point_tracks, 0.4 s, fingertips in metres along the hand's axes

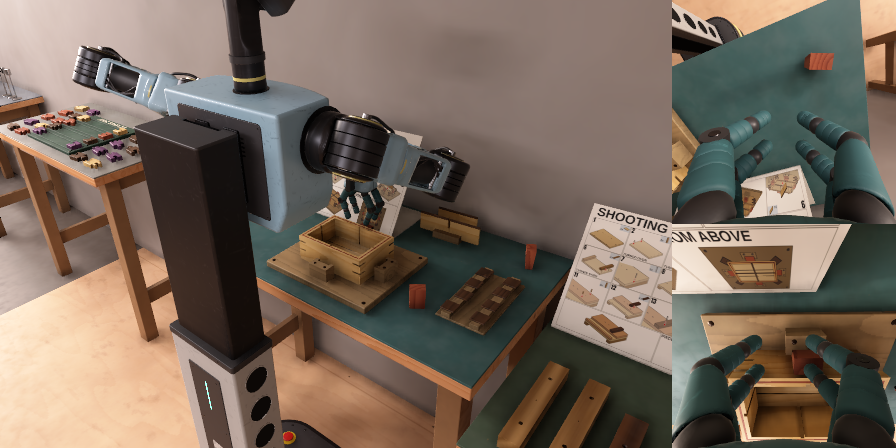R 69 -25 1443, 4 87 49, 76 29 -58, 44, tips 19 -30 131, 19 30 131, -19 31 131, -19 -30 131. L -322 -130 1553, 4 87 48, -50 -40 77, 26, tips 19 21 131, 19 -21 131, -19 -21 131, -19 21 131. Base. Camera 781, -4 -87 -49
0: (359.6, 173.2, 1.384)
1: (351.0, 210.5, 1.461)
2: (369.8, 217.2, 1.424)
3 thumb: (0.019, -0.030, 0.131)
4 index: (0.019, 0.030, 0.131)
5 middle: (-0.019, 0.031, 0.131)
6 ring: (-0.019, -0.030, 0.131)
10: (218.9, 139.5, 1.495)
11: (222.1, 175.9, 1.570)
12: (227.4, 181.3, 1.535)
13 thumb: (0.019, 0.021, 0.131)
14 index: (0.019, -0.021, 0.131)
15 middle: (-0.019, -0.021, 0.131)
16 ring: (-0.019, 0.021, 0.131)
base: (0.000, 0.000, 0.000)

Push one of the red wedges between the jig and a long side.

0: (361.8, 170.5, 1.369)
1: (352.9, 208.6, 1.445)
2: (372.0, 215.0, 1.409)
5 middle: (-0.019, 0.030, 0.130)
6 ring: (-0.019, -0.031, 0.131)
10: (219.0, 139.5, 1.494)
11: (222.2, 175.9, 1.570)
12: (227.5, 181.3, 1.535)
13 thumb: (0.019, 0.022, 0.131)
